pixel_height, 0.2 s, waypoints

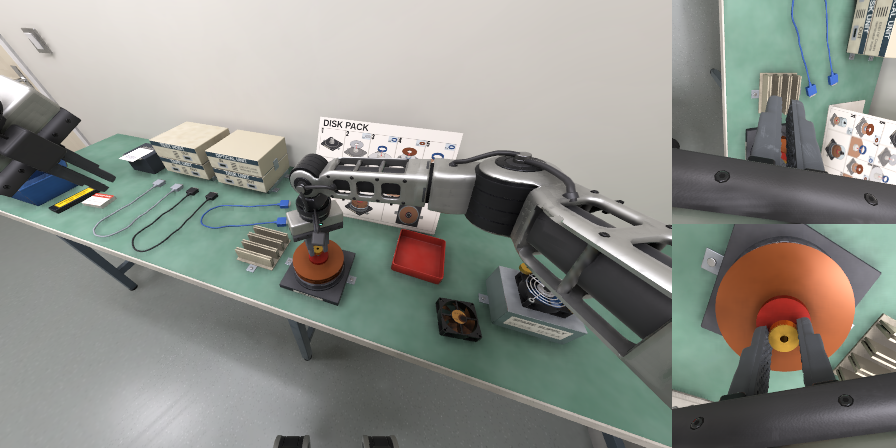R -44 433 339, 0 100 1, -93 0 -38, 23. L -351 190 278, 0 88 48, 41 -44 80, 6. Base. Head 0 46. Camera 534, 0 72 70, 100 0 0

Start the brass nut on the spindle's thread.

R317249095500500500477 L097178344500500500502 B500500500 E499496
